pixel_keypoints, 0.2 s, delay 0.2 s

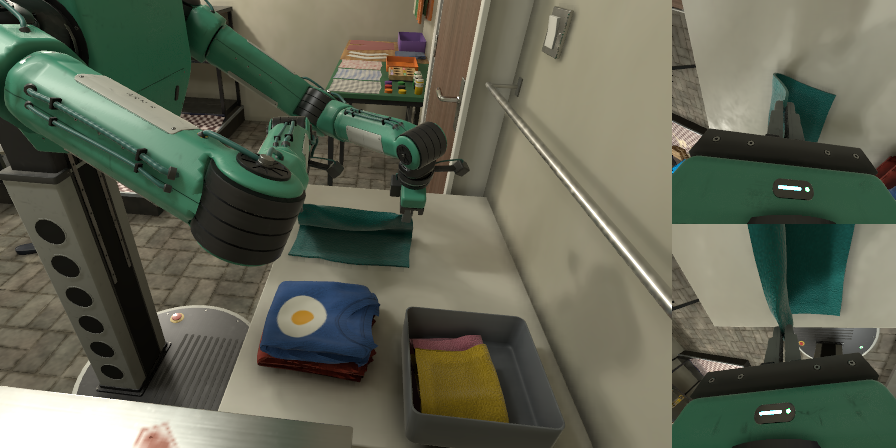R -86 -44 927, 0 59 80, -11 80 -59, 4. L 159 -20 900, 2 59 81, -11 80 -59, 4. Base. Camera 571, 3 -83 -55

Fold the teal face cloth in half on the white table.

R463389556466447538465454540 L576402558569468542568460539 B500500500
